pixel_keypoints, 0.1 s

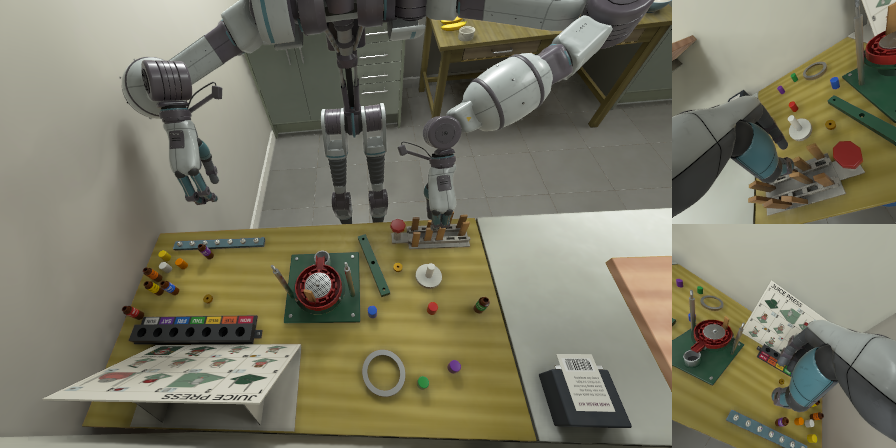R -322 -95 781, 13 56 82, -2 83 -56, 41, tips 21 27 153, 34 89 154, 9 88 155. L 285 -11 893, 12 56 82, -9 -81 57, 8, tips 21 -38 153, 23 -78 155, 9 -54 93. Base. Camera 899, -13 -55 -82

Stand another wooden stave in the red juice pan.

R350392501377432498371456504t500500500i500500500m500500500 L612454500603485503607500498t500500500i499500500m500500500 B500500500
